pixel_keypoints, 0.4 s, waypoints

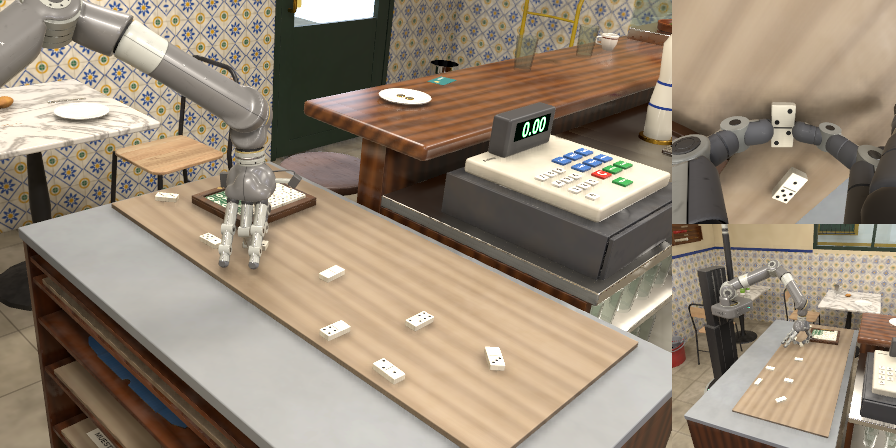R -169 38 1525, 2 93 36, -17 36 -92, 18, tips 0 -23 157, 30 119 162, 0 18 159, -30 119 162. Base. Camera 738, 7 -90 -44

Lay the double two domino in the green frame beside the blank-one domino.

R415420500420499496417505505t500503499i500488509m500496499r500488509 B500500500
